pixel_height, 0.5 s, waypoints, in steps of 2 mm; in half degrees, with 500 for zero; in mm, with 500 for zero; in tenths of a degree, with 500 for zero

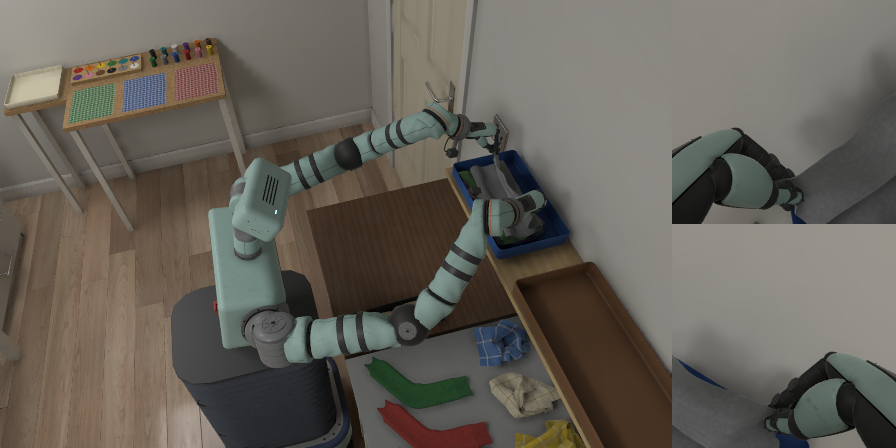R 366 1003 861, 27 84 47, 89 -40 20, 0, tips 12 35 105, 19 40 105, 3 38 106. L 320 1006 1060, 41 91 1, -89 41 -20, 0, tips 13 -37 105, 18 -44 106, 4 -36 104. Base. Camera 2262, -7 76 64, 100 9 0

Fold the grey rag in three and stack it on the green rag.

R530207626500500501501t503523489i497485492m502493495 L494151625500500501501t502477490i498518491m501504497 B500500500
